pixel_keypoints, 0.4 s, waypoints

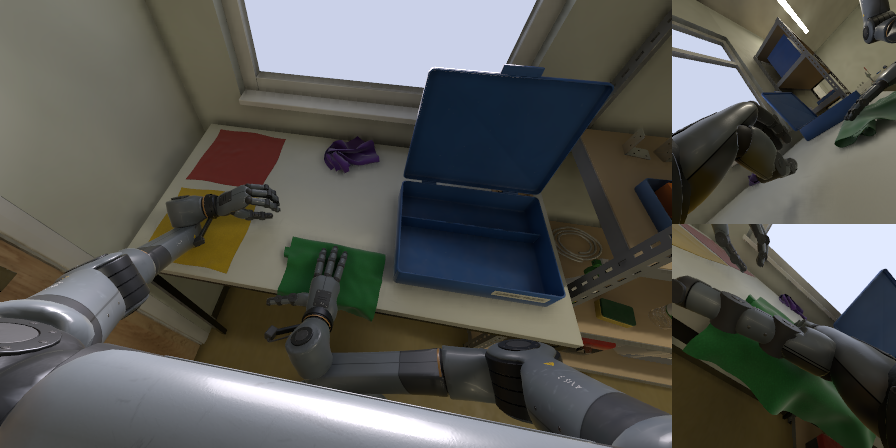R -32 170 743, 8 21 98, 19 -96 19, 96, tips 124 1 32, 33 143 96, 6 154 100, -22 145 97. L -175 -36 776, 79 22 57, -58 54 61, 24, tips 17 -26 124, 25 -67 125, 6 -67 125, -14 -67 121. Base. Head 10 56. Camera 1477, 0 -56 -83

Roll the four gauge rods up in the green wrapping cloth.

R480595504482627503491561503t500500499i500499501m500499501r500500500 L390461500432485497437473503t500499500i500500501m500500500r500500500 B500500500
